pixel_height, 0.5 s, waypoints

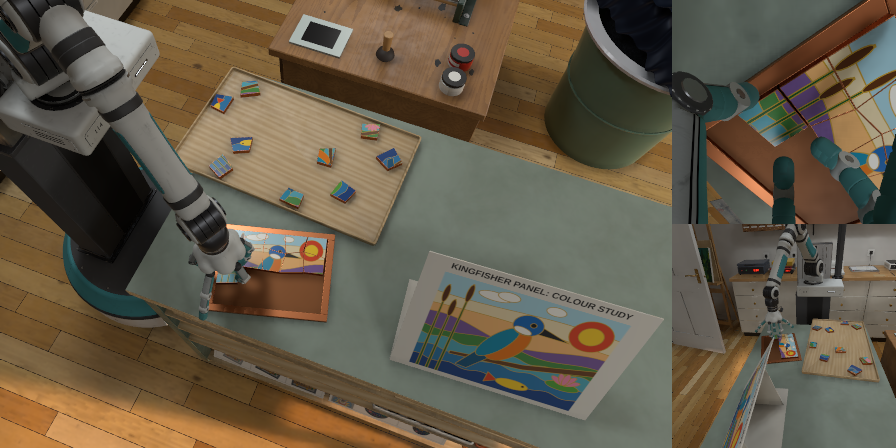R -190 1069 401, 5 100 1, 100 -4 -5, 52, tips 0 -43 147, 112 -36 129, 18 25 147, -17 23 147, -112 -36 129. Base. Camera 1113, 4 90 43, 100 -4 0

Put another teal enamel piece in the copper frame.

R273212063500524504500t500500500i500500500m500500501r500500500 B500500500
